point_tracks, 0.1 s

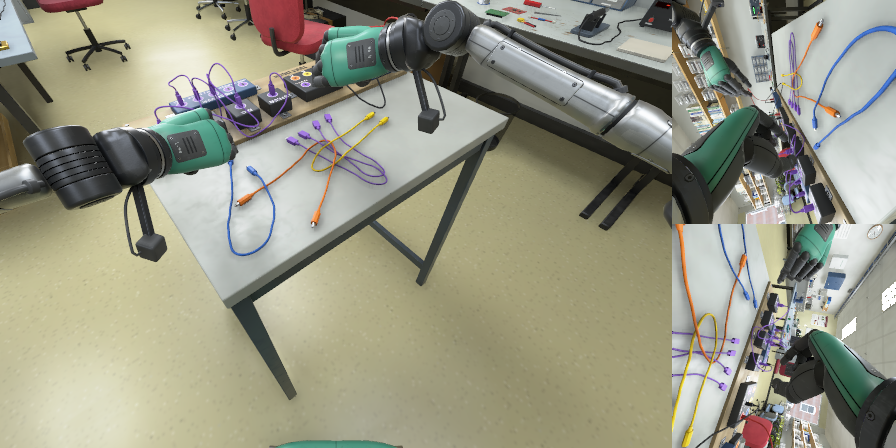R -6 -250 528, -24 -25 94, -96 17 -21, 13, tips 15 27 124, 15 68 126, 7 44 74, -10 40 66, -21 39 60. L -205 -117 496, -29 -22 93, -92 34 -21, 13, tips 15 -27 125, 15 -66 126, 7 -43 74, -10 -40 66, -22 -39 60. Base. Head 0 40. Camera 401, 0 -64 -77
0: (351.9, 64.0, 0.416)
1: (340.6, 79.8, 0.532)
2: (322.3, 81.2, 0.525)
3: (0.015, 0.027, 0.124)
4: (0.015, 0.068, 0.126)
5: (0.007, 0.044, 0.074)
6: (-0.010, 0.040, 0.066)
7: (-0.021, 0.039, 0.060)
10: (201.8, 151.9, 0.384)
11: (200.5, 154.9, 0.493)
12: (220.6, 149.2, 0.499)
13: (0.015, -0.027, 0.125)
14: (0.015, -0.066, 0.126)
15: (0.007, -0.043, 0.074)
16: (-0.010, -0.040, 0.066)
17: (-0.022, -0.039, 0.060)
base: (0.000, 0.000, 0.000)
head: (0.000, 0.697)

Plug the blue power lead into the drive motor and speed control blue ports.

3: (0.015, 0.028, 0.124)
5: (0.006, 0.044, 0.074)
6: (-0.010, 0.040, 0.065)
10: (203.0, 150.6, 0.394)
11: (200.3, 151.6, 0.501)
12: (220.2, 146.3, 0.508)
14: (0.015, -0.067, 0.126)
17: (-0.021, -0.039, 0.060)
head: (0.003, 0.695)
